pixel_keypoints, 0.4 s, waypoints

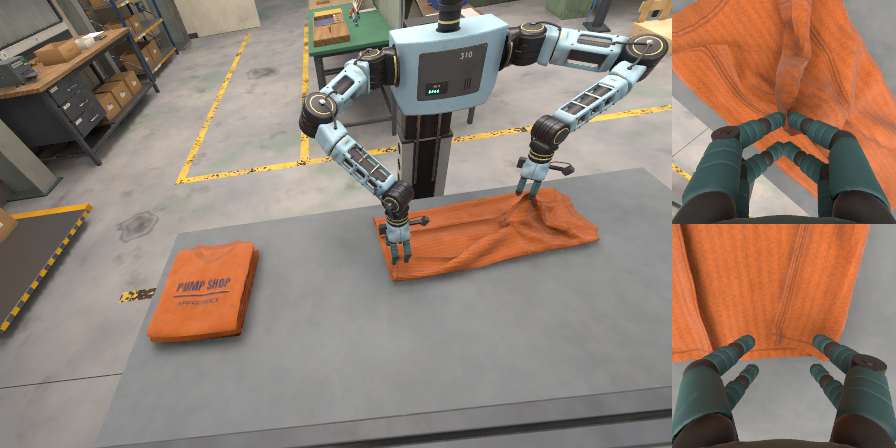R 189 82 971, 13 69 71, 11 70 -70, 59, tips 19 -38 131, 19 38 131, -19 38 131, -19 -37 131. L 602 -97 995, 13 69 71, -55 65 -53, 0, tips 18 10 128, 19 -6 127, -19 -5 127, -19 5 127. Base. Camera 1635, -13 -69 -71

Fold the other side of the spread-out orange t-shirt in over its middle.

R560498500556522503563555496t500500500i500500500m500500500r500500500 L700410499688456506690449504t500482490i500525484m500524484r500476484 B500500500
